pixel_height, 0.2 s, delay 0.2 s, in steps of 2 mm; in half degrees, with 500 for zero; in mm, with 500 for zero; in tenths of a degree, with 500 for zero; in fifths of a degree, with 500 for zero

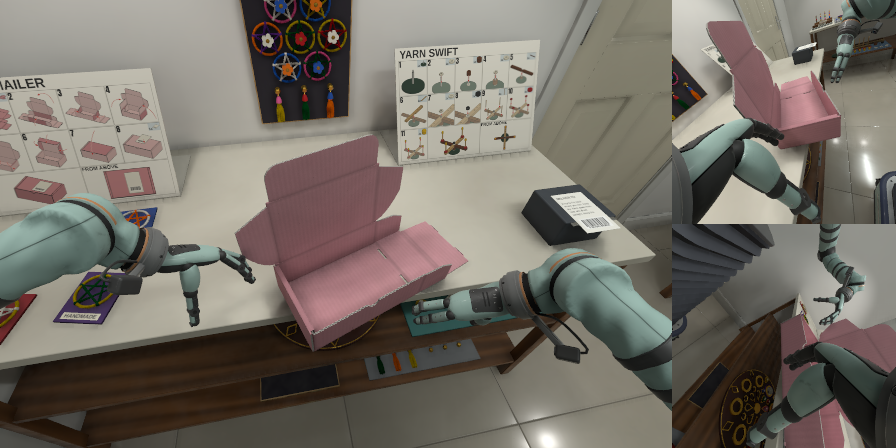R 185 491 253, -14 95 26, -99 -14 0, 81, tips 13 -11 103, 18 88 105, 3 90 105. L -172 423 254, 26 92 -30, -62 -7 -78, 81, tips 12 11 103, 18 -89 104, 4 -90 105. Base. Head 0 35. Camera 1317, 0 72 70, 100 0 0

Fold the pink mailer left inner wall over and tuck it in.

R445318413500500500499t500500500i500501499m500500500 L249281450518525512500t499500500i500499500m500500500 B500500500
